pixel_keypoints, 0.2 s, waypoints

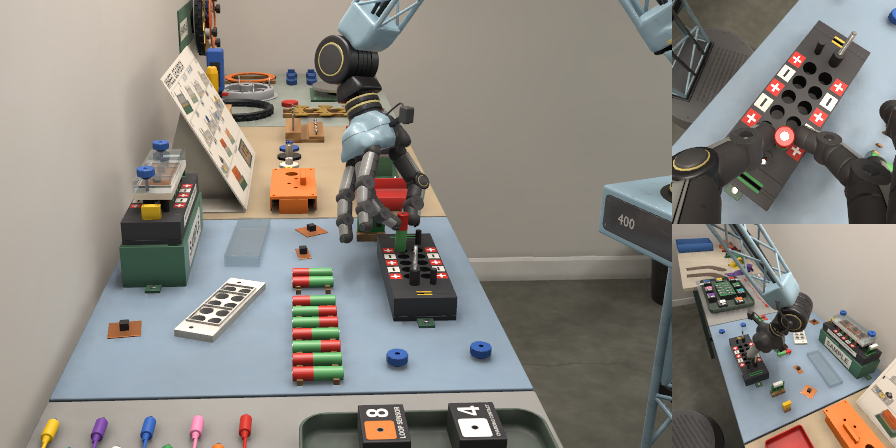R 106 -15 1355, 32 93 -17, -81 18 -56, 13, tips 0 -19 176, 30 95 176, 0 17 177, -30 95 176. Camera 558, 0 -94 -35

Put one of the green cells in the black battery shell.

R540387500569487498559490503t500506498i500501500m500492497r500501500
